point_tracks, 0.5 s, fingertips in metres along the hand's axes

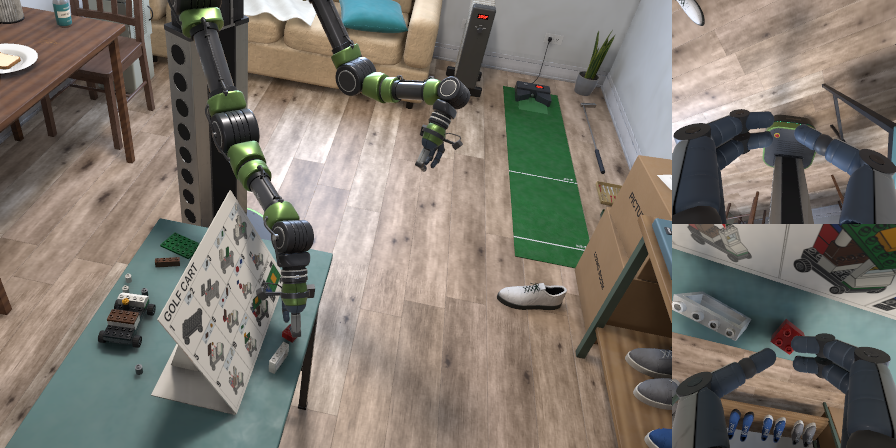R -105 244 1404, -9 76 64, -19 -65 74, 15, tips 0 -17 129, 12 15 130, -12 16 130. L 271 -166 1762, -10 76 64, -57 48 -66, 20, tips 0 19 129, 12 -18 131, -12 -18 131. Base. Camera 1142, 10 -76 -64
0: (293.5, 290.5, 1.327)
1: (292.0, 330.7, 1.391)
2: (290.1, 319.4, 1.417)
3 thumb: (0.000, -0.017, 0.129)
4 index: (0.012, 0.015, 0.130)
5 middle: (-0.012, 0.016, 0.130)
10: (433.6, 133.2, 1.685)
11: (422.1, 170.3, 1.749)
12: (428.4, 164.7, 1.776)
13 thumb: (0.000, 0.019, 0.129)
14 index: (0.012, -0.018, 0.131)
15 middle: (-0.012, -0.018, 0.131)
base: (0.000, 0.000, 0.000)

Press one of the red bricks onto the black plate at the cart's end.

0: (293.1, 293.8, 1.335)
1: (291.8, 333.6, 1.399)
2: (289.6, 322.3, 1.425)
3 thumb: (0.000, -0.017, 0.130)
4 index: (0.012, 0.016, 0.130)
5 middle: (-0.012, 0.015, 0.130)
10: (433.6, 133.2, 1.685)
11: (422.1, 170.4, 1.749)
12: (428.5, 164.7, 1.776)
